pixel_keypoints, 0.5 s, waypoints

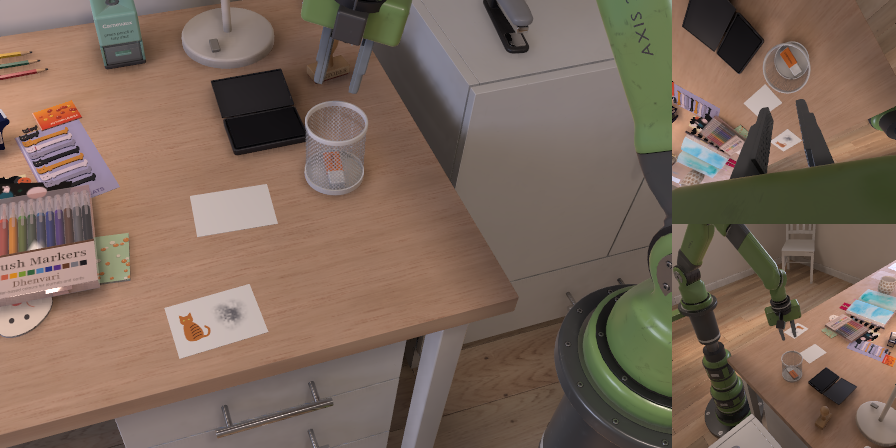R 1 -167 920, -19 62 76, 96 28 2, 31. Camera 759, 3 -66 -75

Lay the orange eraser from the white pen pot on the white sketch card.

R504208575481331564521326570
